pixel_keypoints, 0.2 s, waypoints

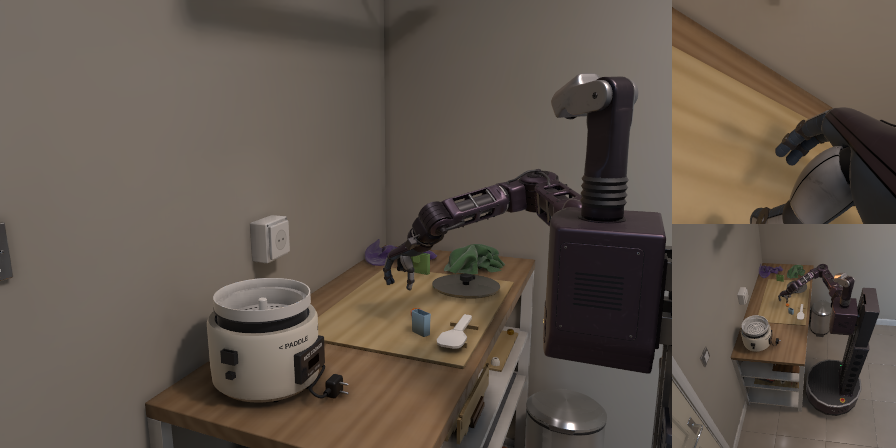R 157 146 1430, 1 98 22, -67 -16 73, 48, tips 13 9 104, 19 69 106, 5 70 105, -8 34 56, -18 33 50. Base. Camera 588, -3 -97 -22

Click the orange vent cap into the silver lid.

R581529534590602531569590535t499499500i500500500r500500500l500500500 B500500500
